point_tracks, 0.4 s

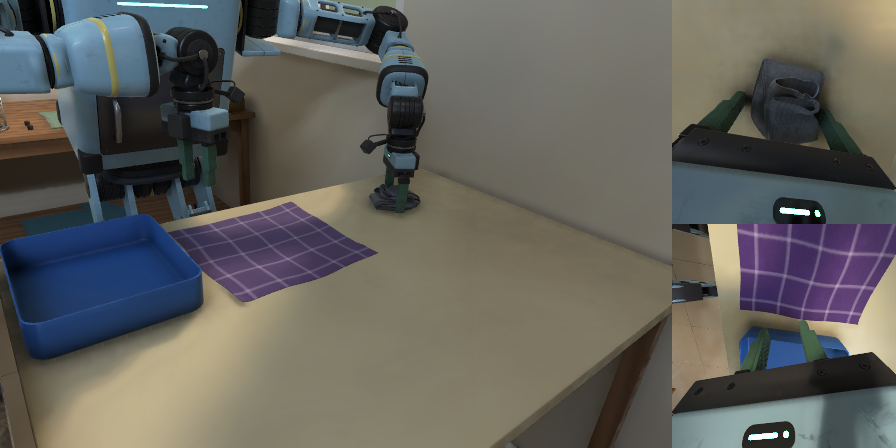R -242 -85 853, -5 90 43, 86 26 -44, 40. L 140 -62 1165, -6 90 42, -14 -43 89, 103. Base. Camera 1246, 5 -90 -42
0: (192.9, 106.3, 0.801)
1: (185.6, 171.1, 0.866)
2: (210.8, 178.4, 0.839)
10: (399.0, 149.2, 1.114)
11: (387.2, 188.1, 1.220)
12: (399.7, 207.6, 1.110)
base: (0.000, 0.000, 0.000)

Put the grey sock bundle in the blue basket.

0: (192.8, 106.3, 0.801)
1: (185.5, 171.0, 0.866)
2: (210.7, 178.4, 0.839)
10: (398.8, 150.7, 1.115)
11: (388.8, 192.3, 1.204)
12: (397.3, 205.6, 1.129)
